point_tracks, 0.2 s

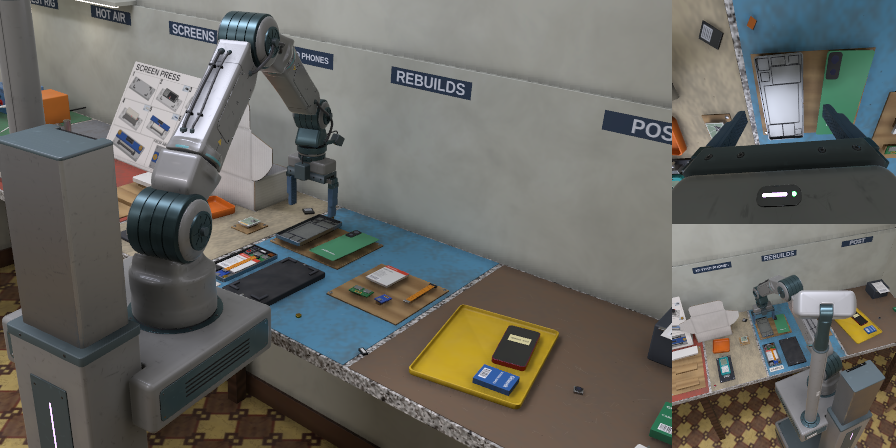R -57 -44 1807, -2 92 40, 79 26 -56, 110. Base. Camera 771, 3 -91 -40
0: (311.0, 156.4, 1.759)
1: (290.2, 198.0, 1.843)
2: (332.3, 211.3, 1.770)
base: (0.000, 0.000, 0.000)

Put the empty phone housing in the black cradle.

0: (308.3, 161.7, 1.761)
1: (290.5, 203.9, 1.840)
2: (326.7, 215.5, 1.777)
